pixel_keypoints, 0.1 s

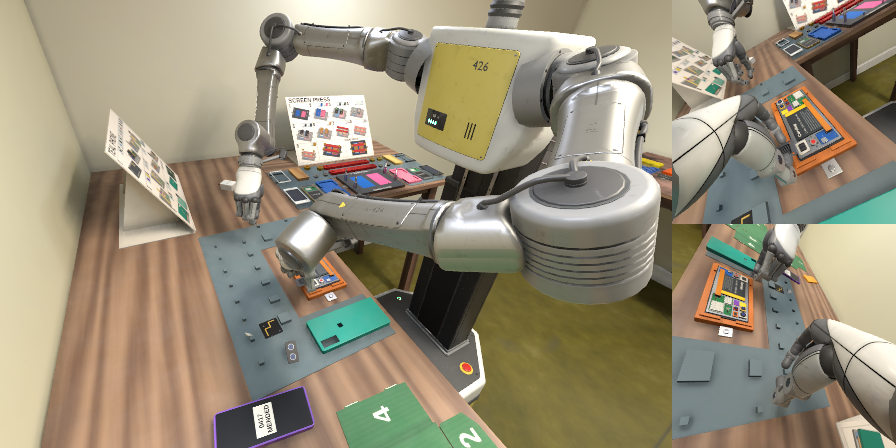R -230 -10 869, -7 84 54, 0 54 -84, 4, tips 17 36 122, 18 66 124, 7 47 79, -11 43 71. L -71 128 700, 8 78 62, 49 51 -71, 8, tips 17 -33 122, 18 -68 124, 7 -47 77, -11 -44 68. Base. Camera 528, 7 -84 -54

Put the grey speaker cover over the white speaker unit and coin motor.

R415436500419489504418498496t500499500i500500500m500500499r500500500 L474520524481582526477573517t500499500i500502499m500500500r500500500 B500500500
